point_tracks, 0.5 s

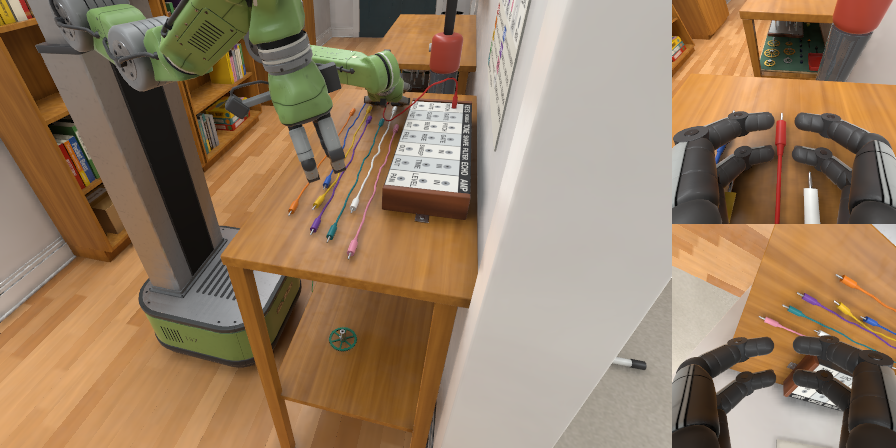R -19 -81 555, 24 73 64, -24 -59 77, 16, tips 18 -16 130, 18 16 131, -18 16 130, -18 -16 131. L 152 -364 1113, 22 -9 97, 97 11 -21, 17, tips 18 17 131, 18 -17 130, -18 -17 131, -18 16 131. Base. Camera 1183, -4 -79 -61
0: (296.3, 87.0, 0.479)
1: (324.7, 173.1, 0.541)
2: (319.4, 160.9, 0.569)
3: (0.018, -0.016, 0.130)
4: (0.018, 0.016, 0.131)
5: (-0.018, 0.016, 0.130)
6: (-0.018, -0.016, 0.131)
10: (383.9, 86.1, 0.997)
11: (394.4, 96.8, 1.110)
12: (381.4, 96.3, 1.117)
13: (0.018, 0.017, 0.131)
14: (0.018, -0.017, 0.130)
15: (-0.018, -0.017, 0.131)
16: (-0.018, 0.016, 0.131)
base: (0.000, 0.000, 0.000)

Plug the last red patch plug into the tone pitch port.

0: (296.8, 87.2, 0.479)
1: (325.1, 173.2, 0.541)
2: (319.8, 161.0, 0.569)
3: (0.018, -0.017, 0.130)
6: (-0.018, -0.015, 0.131)
10: (383.4, 87.6, 0.998)
11: (392.0, 98.2, 1.112)
12: (382.9, 97.7, 1.117)
13: (0.018, 0.011, 0.131)
14: (0.018, -0.012, 0.130)
15: (-0.018, -0.012, 0.131)
16: (-0.018, 0.010, 0.131)
